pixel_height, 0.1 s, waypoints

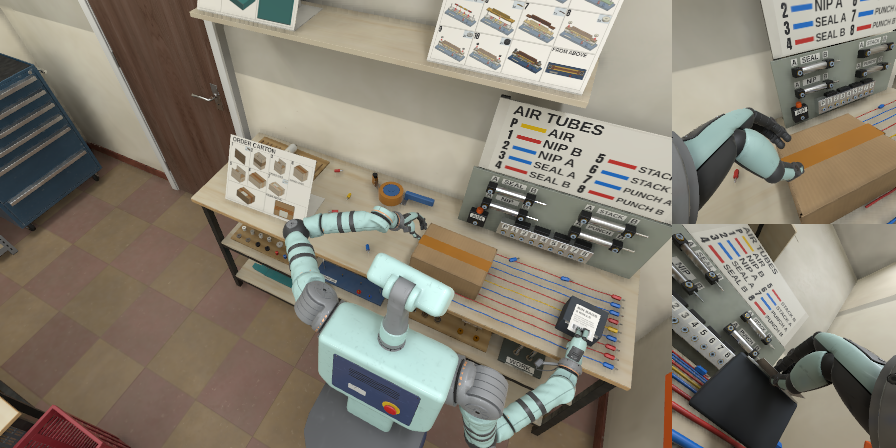R 741 1243 548, 55 38 74, 23 -93 30, 0, tips 13 33 105, 18 44 106, 3 46 105. L 258 1102 864, 55 81 -20, -49 11 -87, 32, tips 12 -17 104, 18 -61 105, 3 -61 106. Base. Camera 1323, -3 77 64, 100 4 0

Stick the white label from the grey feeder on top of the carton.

R583327131t500504499i500496499m500500500 L418226216501504499501t500500500i500500500m500500500 B500499499
